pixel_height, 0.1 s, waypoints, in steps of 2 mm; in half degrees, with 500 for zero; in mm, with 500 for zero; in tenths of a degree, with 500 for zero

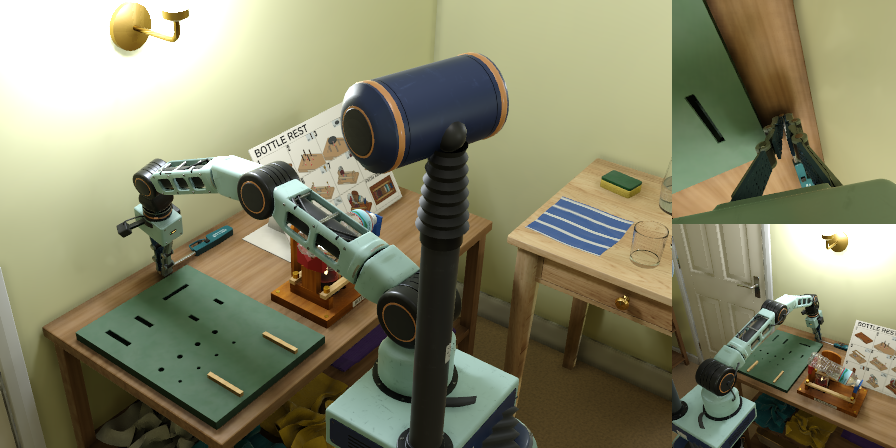R -403 1157 1653, -7 97 24, -75 -21 63, 7. Base. Camera 1964, 0 53 85, 100 0 0

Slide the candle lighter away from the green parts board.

R176257403500499500493 B500500500
